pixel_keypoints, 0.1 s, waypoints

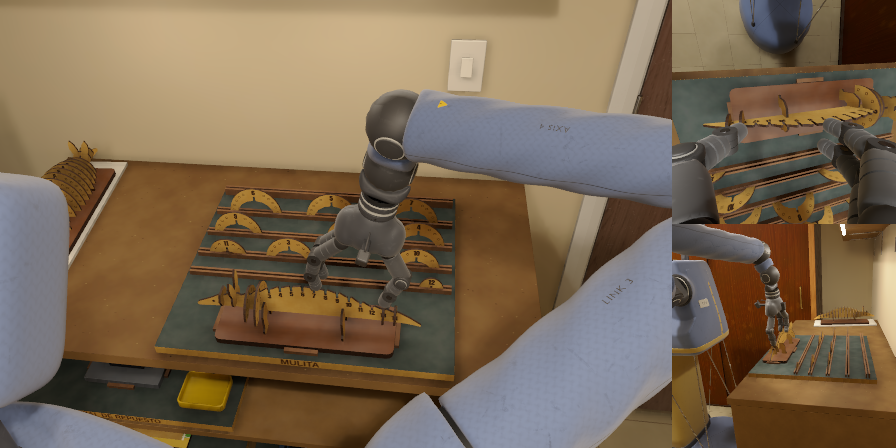R 29 107 1076, -19 73 66, -94 -32 8, 96, tips 0 -60 176, 15 61 178, -15 58 178. Base. Camera 905, -4 -76 -65

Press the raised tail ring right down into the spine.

R527529510546618508485588511t500500500i500500503m500500500 B500500500
